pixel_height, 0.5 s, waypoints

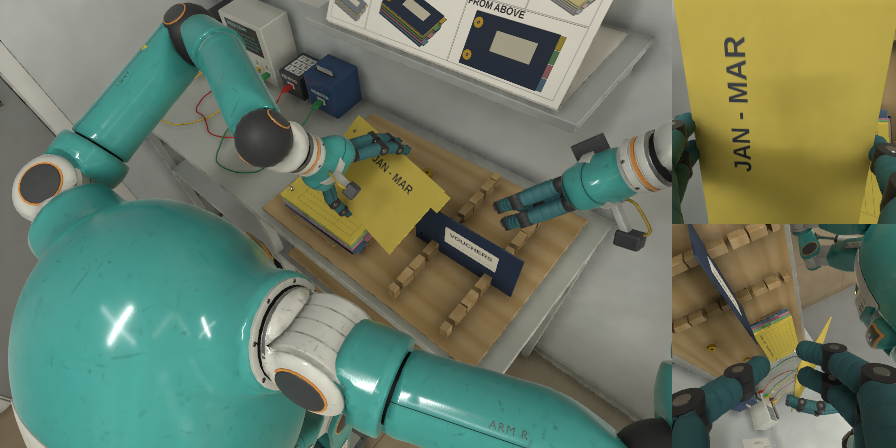R 162 483 343, -59 75 28, -74 -38 -55, 20, tips 0 -19 145, 12 17 146, -12 18 146. L -30 546 473, 52 79 32, -69 61 -39, 126, tips 0 71 146, 12 -73 146, -12 -72 146. Base. Camera 786, -13 81 58, 99 16 0

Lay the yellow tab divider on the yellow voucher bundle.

R535224258516486469499t500500500i500500500m500500500 L335166188476484533485t500491503i500507502m500508502 B500500500
